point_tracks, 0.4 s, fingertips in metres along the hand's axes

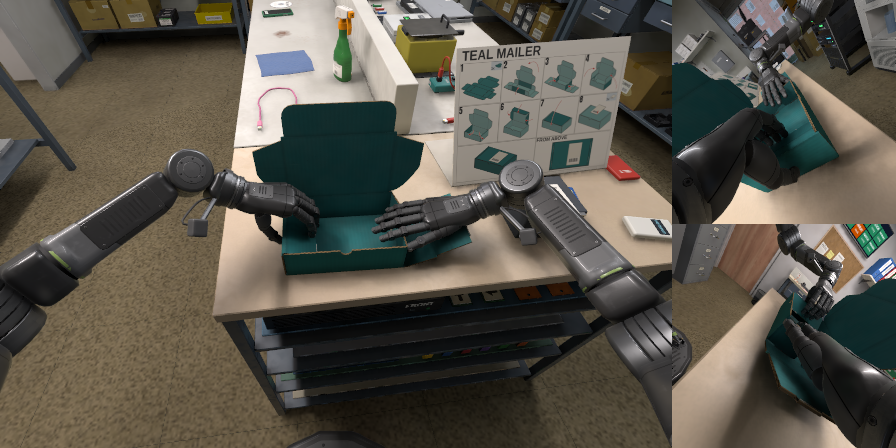R 173 47 684, -33 62 71, -94 -14 -31, 29, tips 55 104 74, 27 144 96, 4 153 102, -17 145 97, -40 123 85. L -80 21 643, 29 60 74, -95 27 16, 49, tips 15 -14 124, 21 -78 125, 4 -79 125, -12 -79 122, -27 -81 109. Base. Head 0 48. Camera 543, 0 -66 -75
0: (451.1, 208.2, 0.598)
1: (427.9, 246.9, 0.691)
2: (407.5, 244.0, 0.676)
3 thumb: (0.055, 0.104, 0.074)
4 index: (0.027, 0.144, 0.096)
5 middle: (0.004, 0.153, 0.102)
6 ring: (-0.017, 0.145, 0.097)
7 little: (-0.040, 0.123, 0.085)
10: (267.3, 192.7, 0.554)
11: (278.3, 238.2, 0.648)
12: (311.1, 229.0, 0.637)
13 thumb: (0.015, -0.014, 0.124)
14 index: (0.021, -0.078, 0.125)
15 middle: (0.004, -0.079, 0.125)
16 ring: (-0.012, -0.079, 0.122)
17 little: (-0.027, -0.081, 0.109)
base: (0.000, 0.000, 0.000)
head: (0.000, 0.839)

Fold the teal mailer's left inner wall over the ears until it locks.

0: (447.0, 211.1, 0.605)
1: (424.6, 250.1, 0.695)
2: (410.1, 248.4, 0.686)
3 thumb: (0.052, 0.105, 0.074)
4 index: (0.029, 0.137, 0.103)
7 little: (-0.042, 0.118, 0.090)
10: (269.2, 193.6, 0.559)
11: (278.7, 238.7, 0.652)
12: (308.4, 231.3, 0.644)
13 thumb: (0.015, -0.022, 0.124)
14 index: (0.021, -0.074, 0.125)
15 middle: (0.004, -0.077, 0.125)
16 ring: (-0.012, -0.073, 0.122)
17 little: (-0.027, -0.075, 0.109)
